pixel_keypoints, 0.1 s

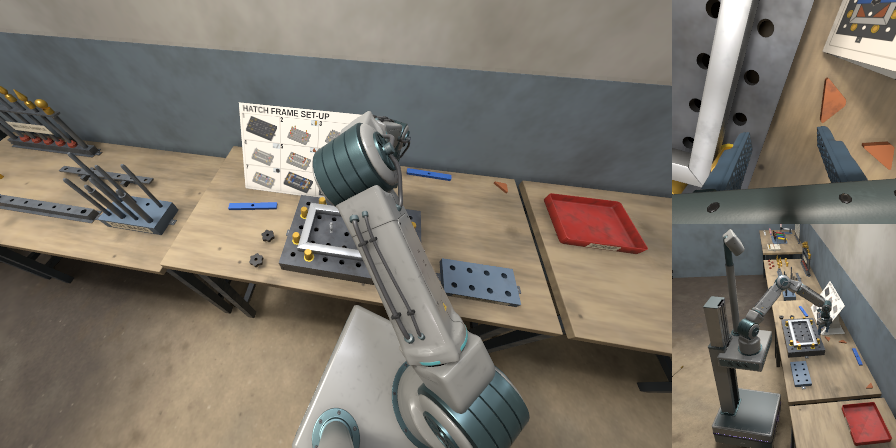R 146 -105 826, 0 57 82, -25 -80 55, 61. Base. Head 26 56. Camera 725, 0 -56 -83

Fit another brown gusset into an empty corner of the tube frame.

R540408569538459563532434561 B500500500
